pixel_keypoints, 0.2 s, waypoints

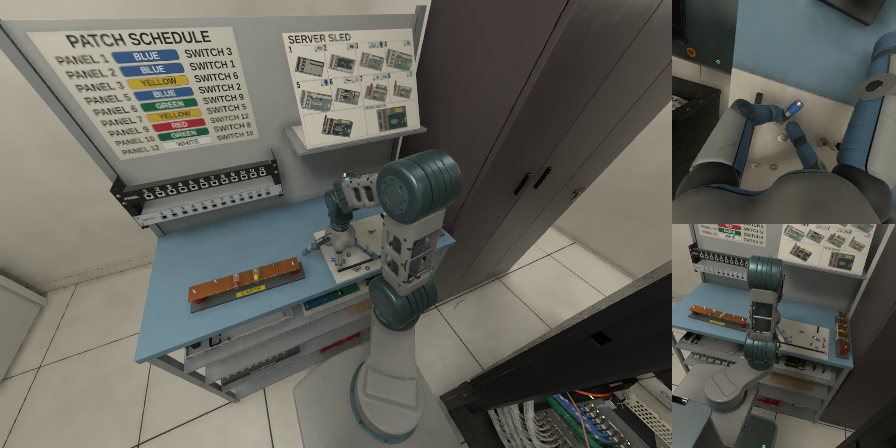R 13 119 797, 0 71 70, 8 -70 71, 14, tips 0 -17 157, 124 0 138, 0 16 158, -124 0 138. Base. Camera 675, 0 -71 -70

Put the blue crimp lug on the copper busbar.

R503516506502554510503545501t500500500i500500500m500500500r500500500 B500500500
